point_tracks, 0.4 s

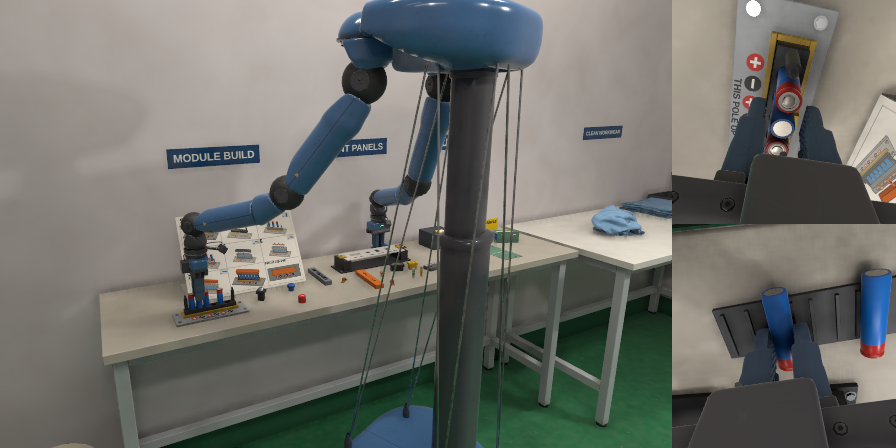R 184 106 2070, 1 97 25, 84 -14 52, 17. L -427 218 1471, -1 97 24, -46 -21 86, 30. Base. Camera 645, -1 -97 -25
0: (377.3, 220.7, 2.040)
1: (373.6, 248.0, 2.061)
2: (380.4, 246.6, 2.080)
10: (195.1, 256.3, 1.442)
11: (195.9, 290.4, 1.492)
12: (199.3, 295.9, 1.449)
base: (0.000, 0.000, 0.000)

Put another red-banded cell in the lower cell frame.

0: (377.0, 216.5, 2.031)
1: (373.7, 243.8, 2.055)
2: (379.8, 242.4, 2.072)
10: (195.6, 250.2, 1.439)
11: (196.6, 284.6, 1.490)
12: (199.8, 289.9, 1.447)
